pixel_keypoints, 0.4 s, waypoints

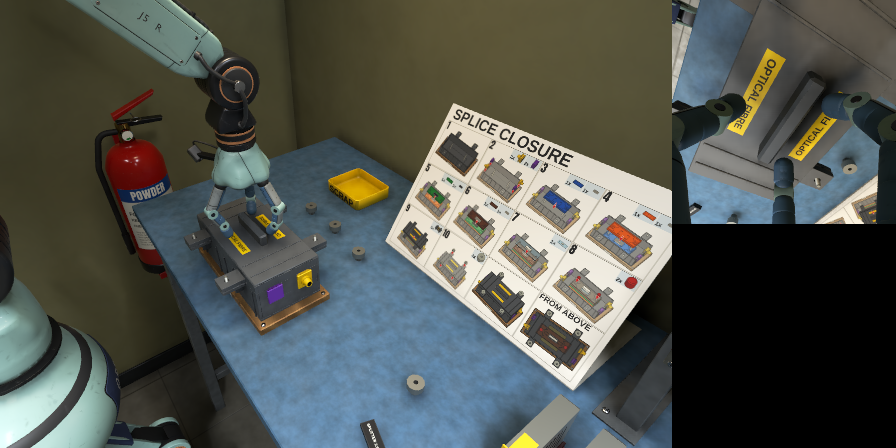R -150 -5 766, 2 80 60, 81 -36 46, 66, tips 0 -41 147, 35 20 147, -36 20 147. Base. Camera 581, -2 -80 -60

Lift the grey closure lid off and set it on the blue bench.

R405412508393514509434489506t500500500i500500500m500500500 B500500500
